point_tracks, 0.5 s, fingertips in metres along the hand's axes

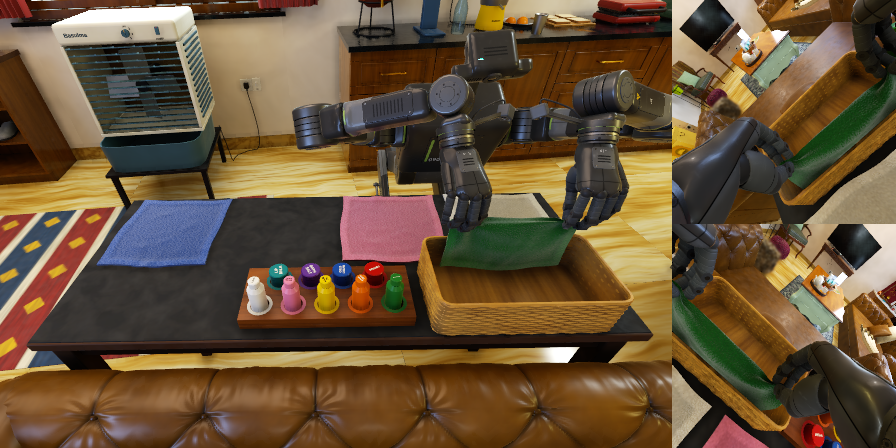R 242 -8 662, 2 77 64, 18 62 -76, 0, tips 18 45 122, 26 59 126, 4 59 126, -12 52 122, -28 54 109. L 441 -12 660, 2 77 64, 16 -63 76, 1, tips 17 -44 122, 22 -61 126, 4 -59 125, -13 -53 122, -28 -54 109. Base. Camera 572, -2 -77 -64
0: (477.8, 163.1, 0.586)
1: (460.2, 215.7, 0.670)
2: (465.0, 222.2, 0.654)
3 thumb: (0.018, 0.045, 0.122)
4 index: (0.026, 0.059, 0.126)
5 middle: (0.004, 0.059, 0.126)
6 ring: (-0.012, 0.052, 0.122)
7 little: (-0.028, 0.054, 0.109)
10: (597.2, 160.8, 0.584)
11: (566.3, 213.5, 0.668)
12: (570.1, 220.4, 0.652)
13 thumb: (0.017, -0.044, 0.122)
14 index: (0.022, -0.061, 0.126)
15 middle: (0.004, -0.059, 0.125)
16 ring: (-0.013, -0.053, 0.122)
17 little: (-0.028, -0.054, 0.109)
base: (0.000, 0.000, 0.000)

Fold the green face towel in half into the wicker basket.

0: (474.0, 167.5, 0.601)
1: (457.2, 218.3, 0.685)
2: (461.9, 224.7, 0.670)
3 thumb: (0.019, 0.070, 0.108)
4 index: (0.020, 0.040, 0.118)
5 middle: (0.005, 0.048, 0.121)
10: (590.4, 165.0, 0.599)
11: (561.0, 216.0, 0.684)
12: (564.4, 222.5, 0.669)
13 thumb: (0.019, -0.070, 0.108)
14 index: (0.020, -0.039, 0.117)
15 middle: (0.004, -0.051, 0.121)
